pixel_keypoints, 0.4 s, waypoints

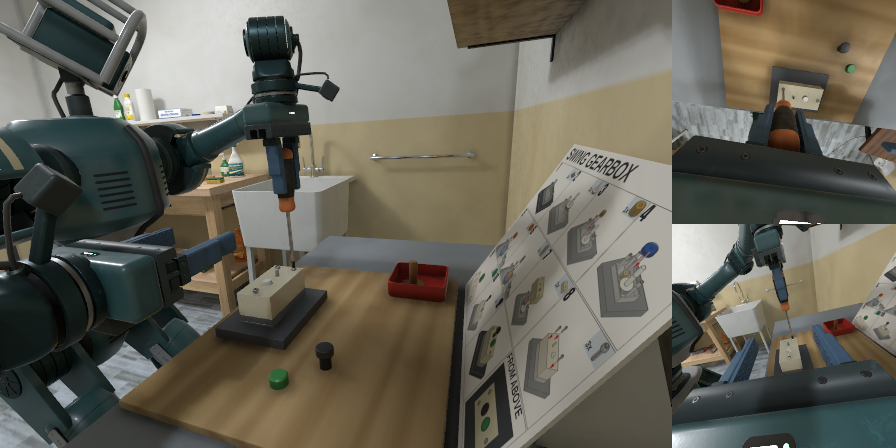R -157 19 374, 36 -27 89, 93 5 -36, 76. L -79 -64 549, 8 96 26, -44 27 -86, 29. Base. Camera 1159, -6 -96 -26

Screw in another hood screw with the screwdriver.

R245595500 L442316498452434525449432482 B500500500
